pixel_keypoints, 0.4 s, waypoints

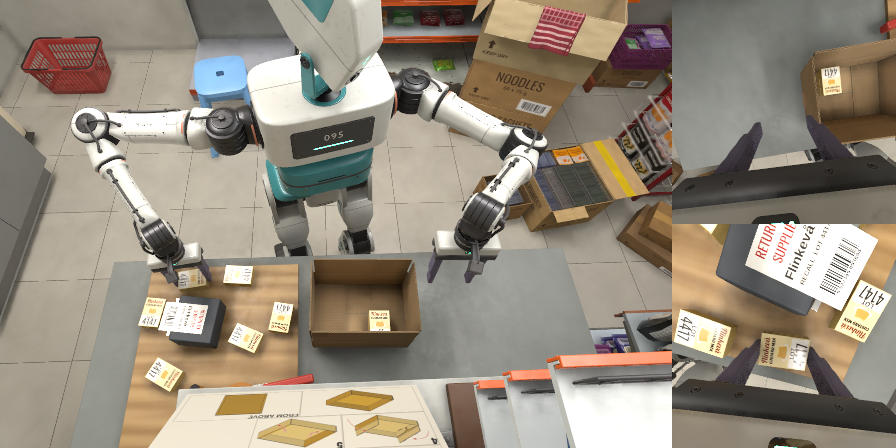R -418 161 1142, 0 52 85, -98 15 -9, 79. L 274 127 944, -1 58 82, -100 -1 -1, 80. Base. Camera 1124, 1 -46 -89

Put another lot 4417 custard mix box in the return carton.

R344545458374569462342577462 L625538500591577500632577501 B500500500
